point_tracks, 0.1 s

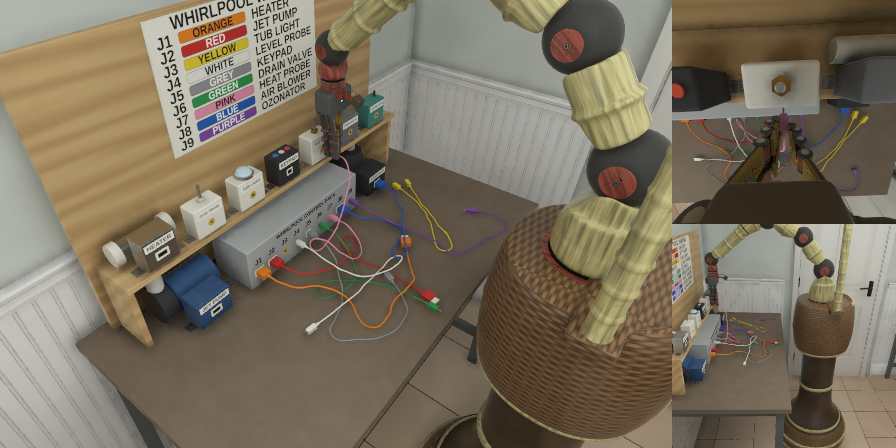R -5 -203 1317, 1 77 64, 62 -51 60, 12. Base. Camera 1777, -1 -77 -64
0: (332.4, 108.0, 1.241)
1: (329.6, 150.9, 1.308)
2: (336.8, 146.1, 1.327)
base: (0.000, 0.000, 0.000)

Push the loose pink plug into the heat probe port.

0: (331.2, 107.4, 1.242)
1: (329.6, 149.3, 1.313)
2: (334.2, 146.3, 1.325)
